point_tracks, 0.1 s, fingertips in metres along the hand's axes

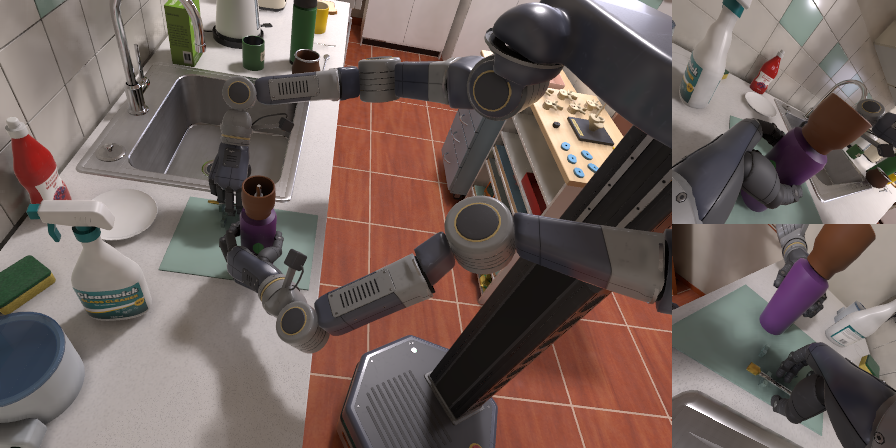R -218 -46 940, -14 64 75, -7 75 -66, 26, tips 15 27 124, 24 67 126, 6 67 125, -10 40 66, -21 39 59. L -152 18 808, 4 -55 84, 99 16 6, 60, tips 15 -8 124, 24 -83 125, 6 -83 125, -10 -43 56, -22 -42 51. Base. Camera 720, 14 -66 -73
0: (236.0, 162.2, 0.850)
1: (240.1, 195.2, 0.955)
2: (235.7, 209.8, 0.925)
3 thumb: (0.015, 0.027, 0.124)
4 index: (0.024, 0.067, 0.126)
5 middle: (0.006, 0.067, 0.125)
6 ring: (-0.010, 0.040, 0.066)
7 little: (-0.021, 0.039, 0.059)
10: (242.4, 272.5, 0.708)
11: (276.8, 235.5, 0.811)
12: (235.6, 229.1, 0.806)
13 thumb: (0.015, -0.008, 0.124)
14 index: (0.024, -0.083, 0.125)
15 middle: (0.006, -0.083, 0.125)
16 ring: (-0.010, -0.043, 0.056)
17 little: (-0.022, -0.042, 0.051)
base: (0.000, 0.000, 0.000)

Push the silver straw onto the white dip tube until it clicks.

0: (235.7, 162.6, 0.851)
1: (239.8, 195.5, 0.956)
2: (235.3, 210.3, 0.926)
3 thumb: (0.015, 0.026, 0.124)
4 index: (0.024, 0.068, 0.126)
5 middle: (0.006, 0.068, 0.125)
7 little: (-0.021, 0.039, 0.058)
10: (242.4, 272.5, 0.708)
11: (273.0, 234.9, 0.810)
12: (239.4, 229.7, 0.807)
13 thumb: (0.017, -0.040, 0.119)
14 index: (0.023, -0.066, 0.123)
15 middle: (0.006, -0.068, 0.122)
16 ring: (-0.010, -0.042, 0.056)
17 little: (-0.021, -0.041, 0.051)
